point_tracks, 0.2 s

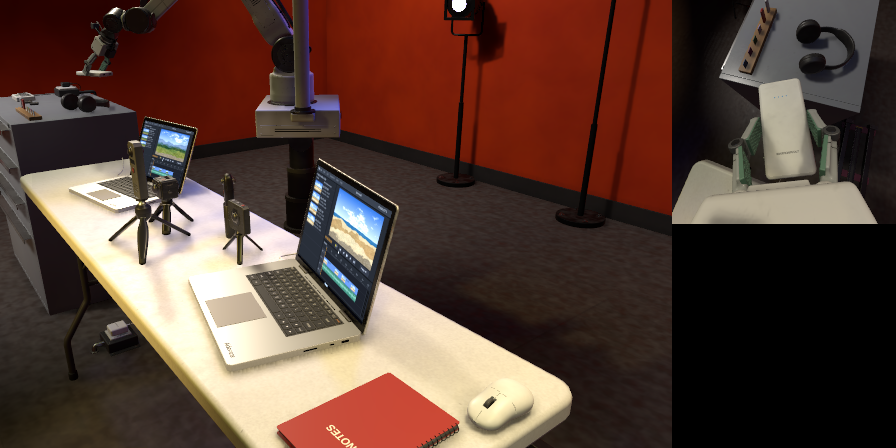R -965 -610 2302, -56 62 56, 48 -31 82, 67. Base. Camera 555, 0 -94 -35
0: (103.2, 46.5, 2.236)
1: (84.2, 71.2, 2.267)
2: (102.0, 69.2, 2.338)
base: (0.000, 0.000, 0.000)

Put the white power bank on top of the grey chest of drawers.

0: (100.0, 47.2, 2.240)
1: (82.2, 71.7, 2.277)
2: (98.3, 69.9, 2.339)
